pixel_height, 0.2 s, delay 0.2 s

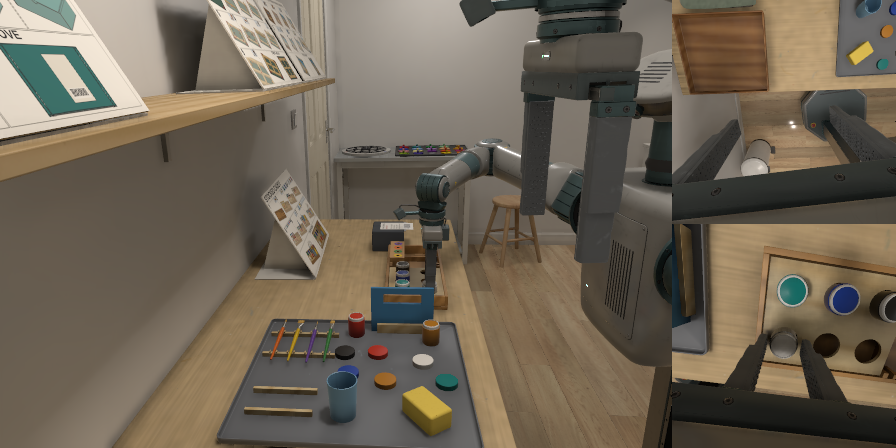R 231 564 1258, -1 100 0, 13 0 99, 47. L 206 151 463, 0 100 0, 2 0 100, 128. Base. Camera 627, -1 30 95, 100 4 0

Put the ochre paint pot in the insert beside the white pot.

R427252159500510500500 L558221477 B500500500
